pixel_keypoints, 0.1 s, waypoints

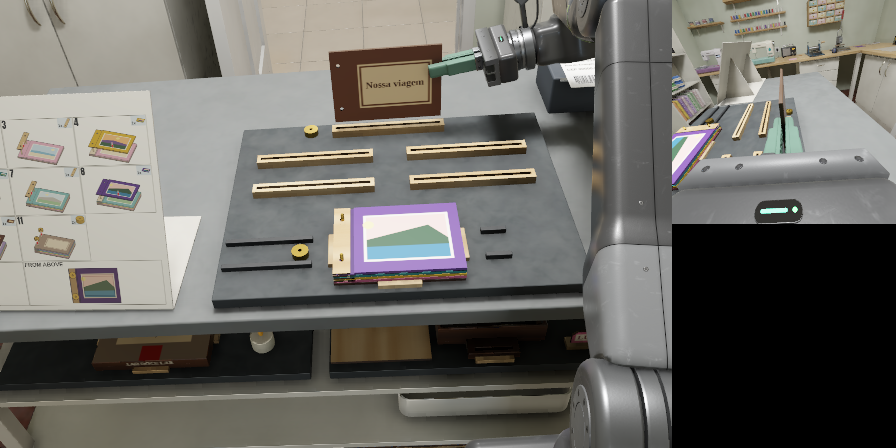R 162 -252 1065, -97 18 18, 2 -65 76, 4. Base. Camera 1586, -8 -72 -69

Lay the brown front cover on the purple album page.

R677241475601272476599266474 B500500500
